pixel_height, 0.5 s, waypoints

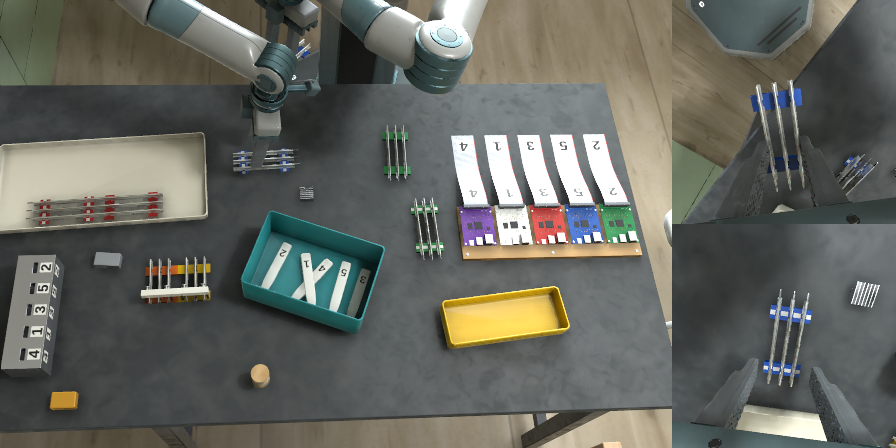R -97 1282 794, -17 99 -2, 11 0 -99, 64. L -53 1231 988, -11 98 -13, 75 0 -66, 38. Base. Camera 1349, 5 90 44, 100 -6 0

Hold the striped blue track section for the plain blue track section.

R256153038500500500490 L279057118500500500462 B500500500
